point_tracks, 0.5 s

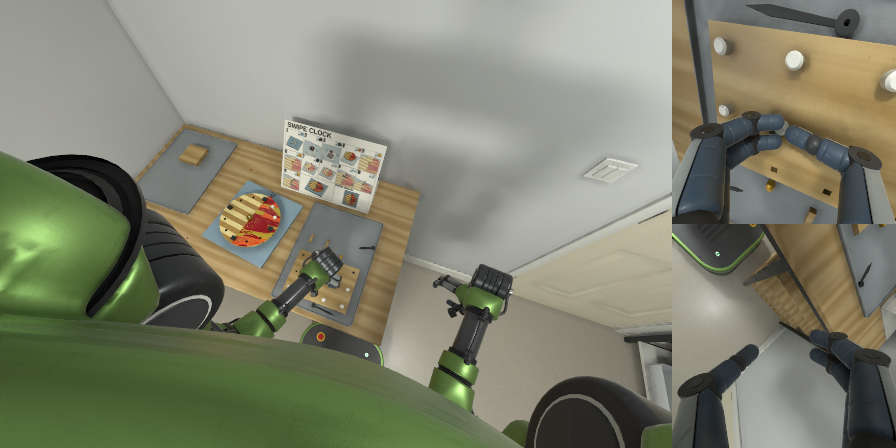R 358 227 839, -25 11 96, -52 -85 -4, 56, tips 0 -37 145, 12 36 147, -12 36 147. L -24 222 963, 30 51 81, -92 -8 39, 1, tips 0 10 129, 12 -8 131, -12 -9 131. Base. Camera 1828, 0 -46 -89
0: (471.6, 298.7, 0.724)
1: (449.6, 301.9, 0.841)
2: (438.0, 282.5, 0.838)
3: (0.000, -0.037, 0.145)
4: (0.012, 0.036, 0.147)
5: (-0.012, 0.036, 0.147)
10: (317.2, 270.7, 0.866)
11: (326.0, 281.5, 0.967)
12: (331.1, 282.5, 0.959)
13: (0.000, 0.010, 0.129)
14: (0.012, -0.008, 0.131)
15: (-0.012, -0.009, 0.131)
base: (0.000, 0.000, 0.000)

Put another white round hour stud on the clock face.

0: (471.6, 298.7, 0.724)
1: (449.6, 301.9, 0.841)
2: (437.9, 282.5, 0.838)
10: (317.2, 270.1, 0.859)
11: (326.2, 281.1, 0.960)
12: (331.0, 282.0, 0.952)
13: (0.000, 0.007, 0.129)
14: (0.012, -0.006, 0.130)
15: (-0.012, -0.005, 0.130)
